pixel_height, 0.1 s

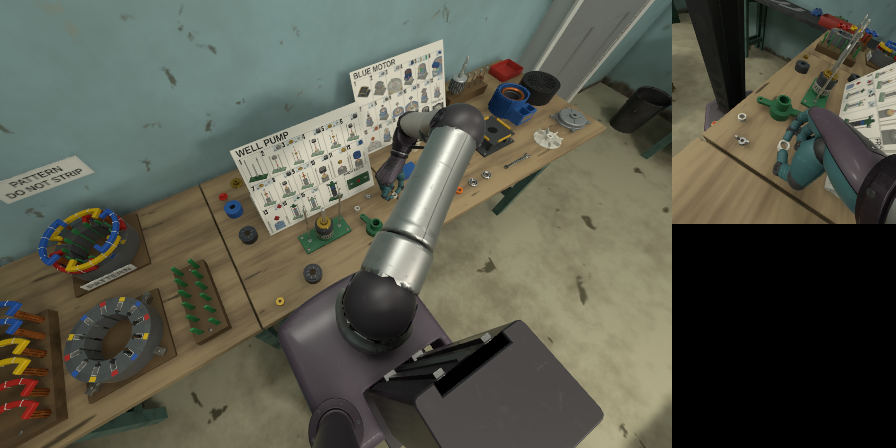R 197 777 550, 23 94 -27, -76 0 -65, 5, tips 18 32 106, 18 61 108, 7 43 65, -10 41 58, -21 40 53. Base. Head -31 60. Camera 834, 0 87 50, 100 0 0

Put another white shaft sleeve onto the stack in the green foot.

R389189115500504500495t500506497i501492496m500501498r500501498l500501499
